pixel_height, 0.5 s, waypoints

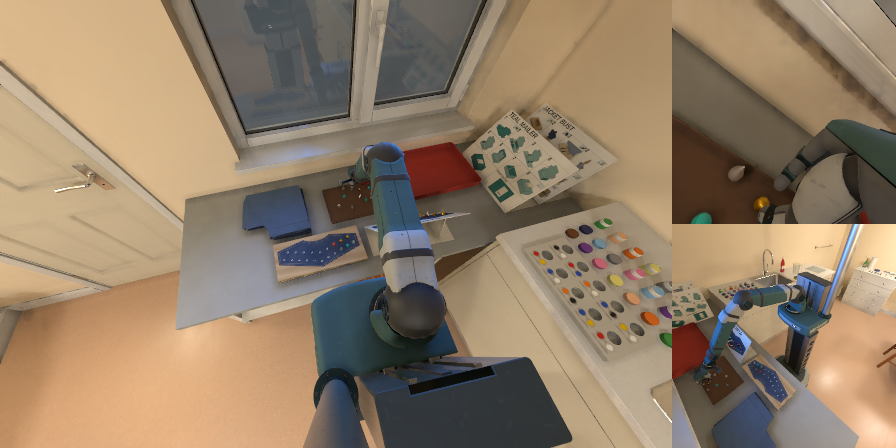R 80 895 756, 0 100 0, -8 0 100, 10, tips 15 29 125, 15 64 126, 6 43 74. Base. Camera 933, 0 86 51, 100 0 0

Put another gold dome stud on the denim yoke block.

R350187017501500500498t500502500i500500500m500500500 B500500500
